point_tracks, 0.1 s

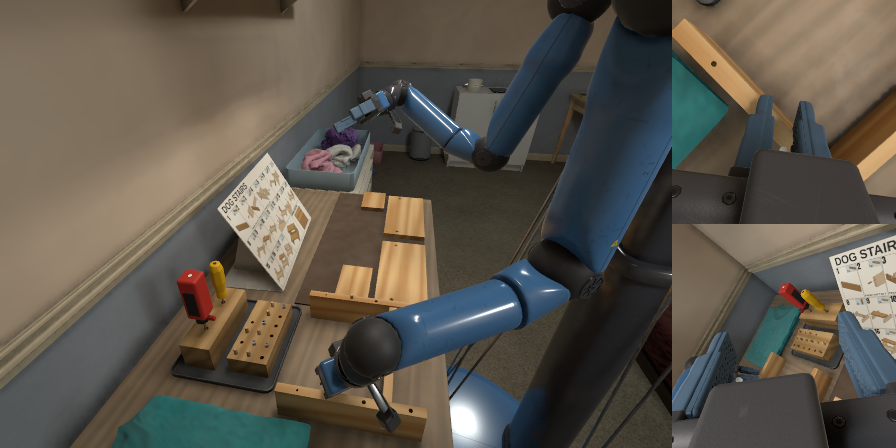R 28 -281 929, -75 50 -43, -43 12 89, 86. L 1 291 626, -21 58 79, 90 -21 39, 20. Base. Camera 681, 0 -85 -52
0: (376.1, 104.4, 0.980)
1: (354.8, 112.0, 0.882)
2: (336.8, 127.1, 0.976)
10: (351.8, 365.3, 0.531)
11: (344.9, 377.4, 0.634)
12: (325.6, 385.8, 0.618)
base: (0.000, 0.000, 0.000)

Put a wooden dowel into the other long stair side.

0: (374.2, 104.7, 0.979)
1: (352.6, 112.7, 0.880)
2: (335.0, 127.7, 0.975)
10: (349.8, 365.7, 0.532)
11: (344.8, 377.5, 0.634)
12: (325.3, 386.4, 0.619)
